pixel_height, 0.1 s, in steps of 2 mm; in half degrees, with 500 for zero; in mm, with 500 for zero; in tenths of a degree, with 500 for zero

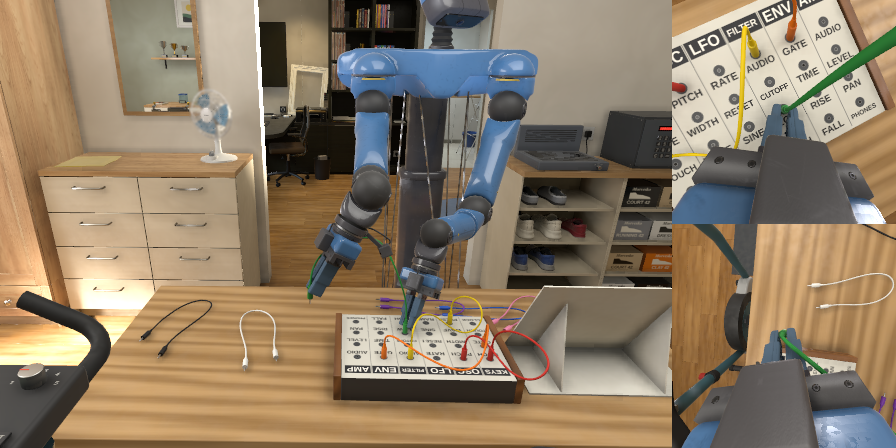R -38 425 776, -48 87 -14, -26 1 97, 10. L 176 583 897, -31 86 -41, -79 0 61, 10. Base. Camera 1469, 0 35 94, 100 -1 0

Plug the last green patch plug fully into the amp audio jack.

R315287521500500500490 L407327434501500499490 B500500500
